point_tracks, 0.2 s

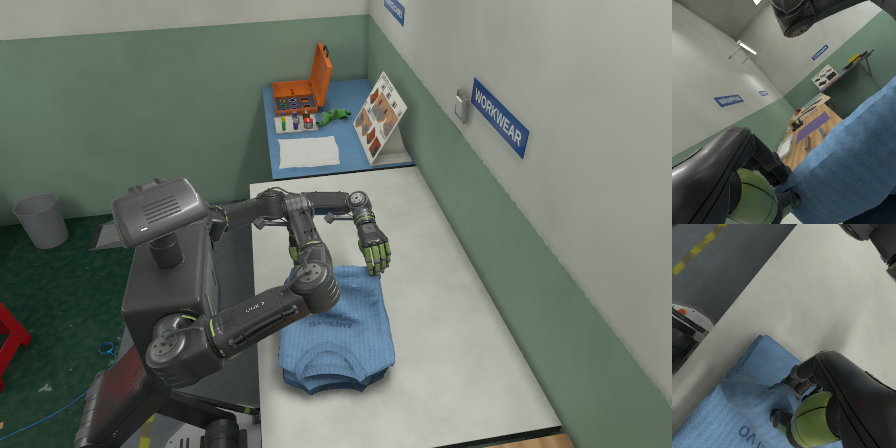R -99 146 1417, 12 99 9, -6 -8 99, 6, tips 16 41 123, 21 63 125, 5 61 125, -12 58 121, -27 59 109. L 104 134 1434, 17 98 2, -12 0 99, 3, tips 16 -33 124, 21 -51 126, 4 -51 127, -12 -48 122, -28 -49 109. Base. Camera 1173, -2 -79 -61
0: (294.4, 232.9, 1.406)
1: (299.8, 275.9, 1.404)
2: (300.0, 274.1, 1.430)
3: (0.016, 0.041, 0.123)
4: (0.021, 0.063, 0.125)
5: (0.005, 0.061, 0.125)
6: (-0.012, 0.058, 0.121)
7: (-0.027, 0.059, 0.109)
10: (364.3, 228.6, 1.431)
11: (370.8, 269.7, 1.445)
12: (372.3, 270.5, 1.423)
13: (0.016, -0.033, 0.124)
14: (0.021, -0.051, 0.126)
15: (0.004, -0.051, 0.127)
16: (-0.012, -0.048, 0.122)
17: (-0.028, -0.049, 0.109)
base: (0.000, 0.000, 0.000)

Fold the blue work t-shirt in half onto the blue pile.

0: (293.9, 232.9, 1.408)
1: (299.4, 275.6, 1.408)
2: (299.5, 274.3, 1.428)
3: (0.020, 0.073, 0.106)
4: (0.020, 0.044, 0.118)
5: (0.005, 0.050, 0.121)
6: (-0.012, 0.055, 0.119)
10: (363.8, 227.4, 1.436)
11: (370.3, 268.5, 1.449)
12: (371.6, 269.1, 1.429)
13: (0.020, -0.071, 0.106)
14: (0.019, -0.028, 0.114)
15: (0.005, -0.036, 0.119)
16: (-0.012, -0.047, 0.122)
